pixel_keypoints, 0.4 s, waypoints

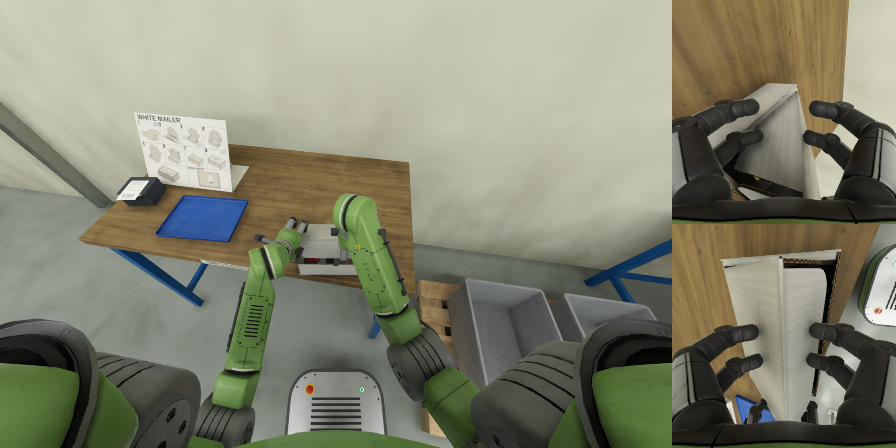R 39 58 702, 0 31 95, -1 95 -31, 48, tips 18 -32 130, 18 32 131, -18 32 130, -18 -32 131. L -128 40 746, 11 -19 97, 31 -93 -22, 47, tips 18 32 130, 18 -32 130, -18 -30 131, -18 29 130. Base. Head 0 52. Camera 727, 0 -62 -79

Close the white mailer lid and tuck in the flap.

R514523522511518516512545529t500499500i500499500m500499501r500500500 L450534510464504509458532509t500500500i500500500m500491502r500501500 B500500500 E495502
